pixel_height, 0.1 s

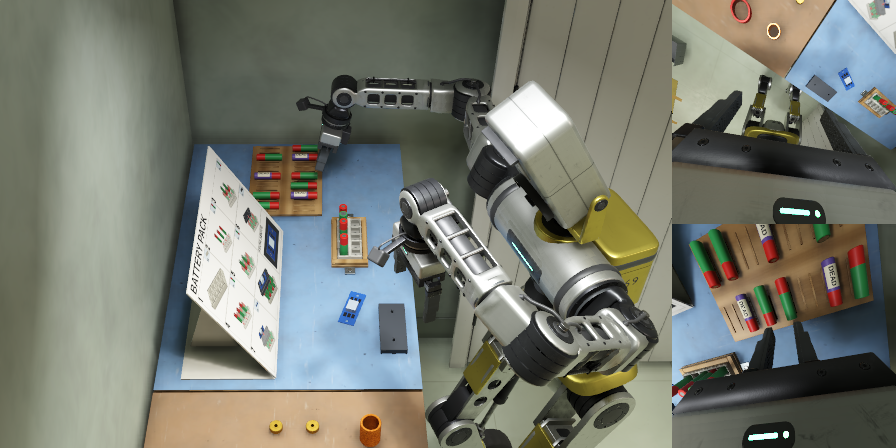R -30 1411 1658, -26 96 -5, 9 8 99, 27. L 140 1149 1011, 0 100 0, -36 0 93, 110. Base. Camera 1484, 0 70 71, 100 0 0

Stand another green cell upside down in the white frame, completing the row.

R319162063509491508500 L413289335
